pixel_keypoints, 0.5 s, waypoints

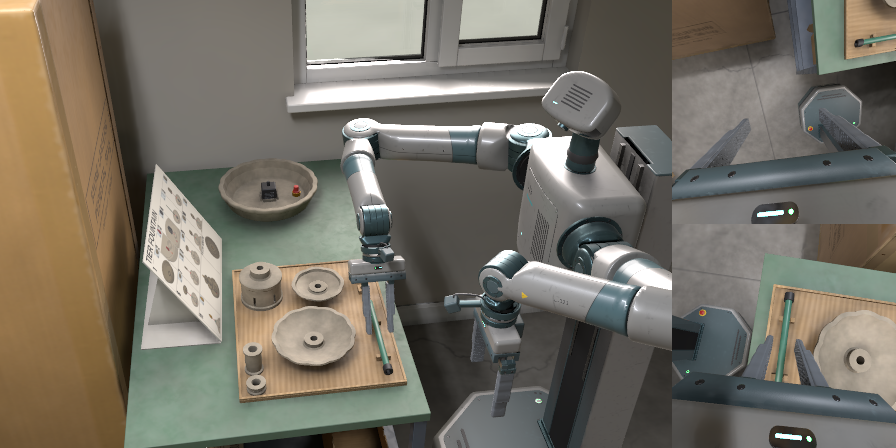R 104 246 1836, 6 98 18, -99 8 -11, 40. L 286 298 1459, 0 81 58, -12 -58 81, 128. Base. Camera 1321, 0 -82 -58

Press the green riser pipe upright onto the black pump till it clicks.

R539593509554663509530666509 L657665500639692500661779500 B500500500
